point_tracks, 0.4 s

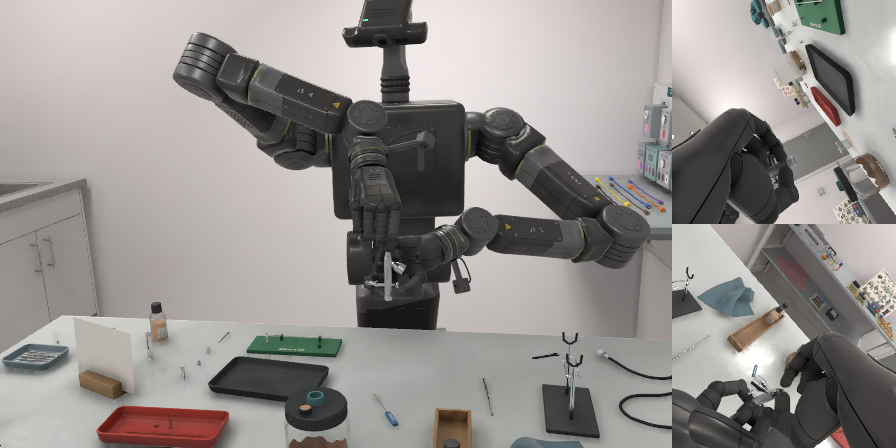R 79 46 976, 3 98 20, 9 19 -98, 0, tips 17 34 107, 19 55 108, 7 44 68, -10 42 61, -21 40 55. L 79 113 987, -36 46 -81, 92 5 -38, 0, tips 18 -35 106, 19 -55 108, 7 -45 62, -10 -43 56, -22 -42 51. Base. Camera 502, -4 -97 -24
0: (383.7, 176.8, 0.953)
1: (383.9, 250.3, 0.986)
2: (386.0, 253.3, 0.966)
3: (0.017, 0.034, 0.107)
4: (0.019, 0.055, 0.108)
5: (0.007, 0.044, 0.068)
6: (-0.010, 0.042, 0.061)
7: (-0.021, 0.040, 0.055)
10: (404.3, 255.3, 1.084)
11: (390.2, 293.6, 0.983)
12: (378.3, 292.5, 0.990)
13: (0.018, -0.035, 0.106)
14: (0.019, -0.055, 0.108)
15: (0.007, -0.045, 0.062)
16: (-0.010, -0.043, 0.056)
17: (-0.022, -0.042, 0.051)
base: (0.000, 0.000, 0.000)

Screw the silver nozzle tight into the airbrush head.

0: (381.2, 176.8, 0.949)
1: (380.0, 250.6, 0.983)
2: (392.0, 252.7, 0.965)
3: (0.017, 0.032, 0.107)
4: (0.017, 0.061, 0.108)
5: (0.007, 0.043, 0.073)
6: (-0.010, 0.041, 0.064)
7: (-0.021, 0.039, 0.059)
10: (403.6, 255.4, 1.083)
11: (389.4, 293.8, 0.982)
12: (377.5, 292.7, 0.990)
13: (0.020, -0.055, 0.095)
14: (0.024, -0.035, 0.091)
17: (-0.022, -0.042, 0.050)
